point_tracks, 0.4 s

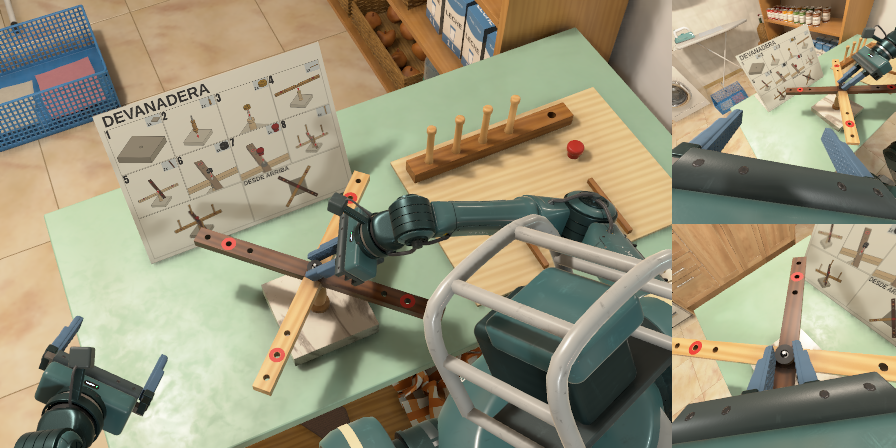R -33 67 1318, -70 35 62, 8 -83 55, 25. L -286 160 1059, 12 -45 88, 89 44 10, 110. Base. Camera 1291, -4 -56 -83
0: (367.8, 239.4, 1.243)
1: (313.4, 276.1, 1.306)
2: (315.9, 252.6, 1.331)
10: (80.1, 405.1, 0.953)
11: (162.1, 366.1, 1.065)
12: (70.8, 324.2, 1.052)
base: (0.000, 0.000, 0.000)

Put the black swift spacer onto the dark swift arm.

0: (368.2, 241.4, 1.249)
1: (314.7, 271.3, 1.318)
2: (315.8, 260.8, 1.329)
